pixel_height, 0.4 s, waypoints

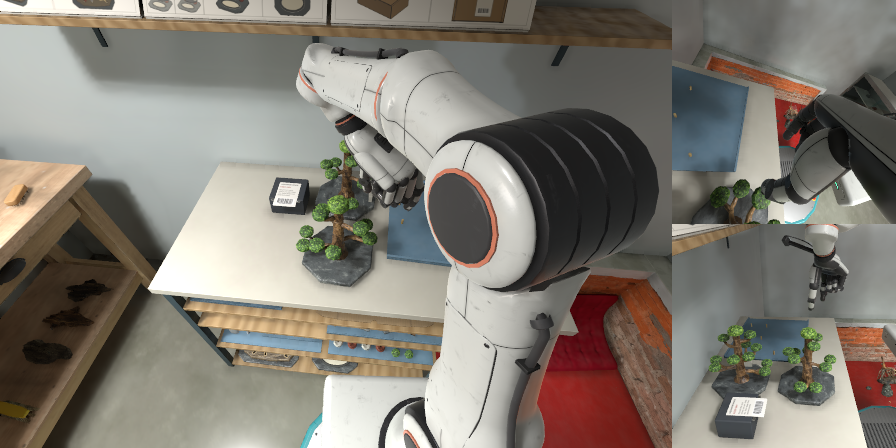R 119 476 496, 5 99 11, 85 2 -52, 54, tips 23 15 177, 21 117 178, 9 62 105, -14 56 92, -31 57 82. Base. Camera 786, 0 76 65, 100 0 0

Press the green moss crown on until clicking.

R396197309499500498501t498501499i500500500m500500500r500500501l500499501 B500500500
